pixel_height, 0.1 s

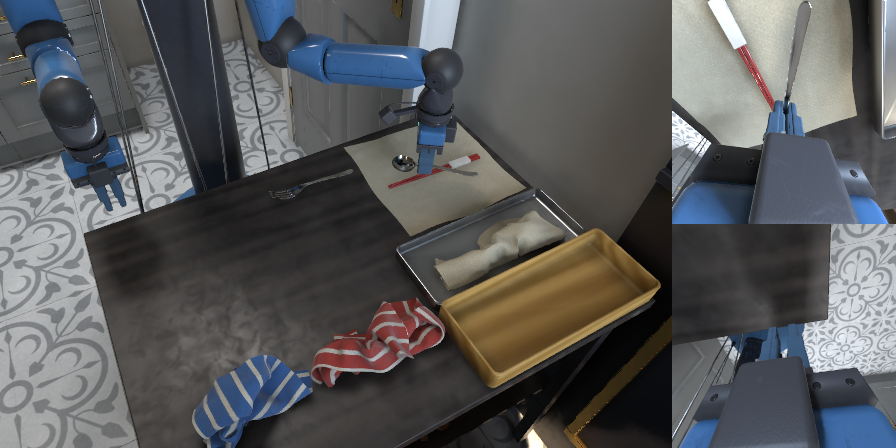R -423 708 671, 0 100 0, -89 0 -46, 14. L 179 730 786, 0 100 0, -14 0 -99, 5. Base. Camera 790, 0 76 65, 100 1 0

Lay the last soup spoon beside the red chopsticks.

R113199082 L428163059500483500499 B500500500
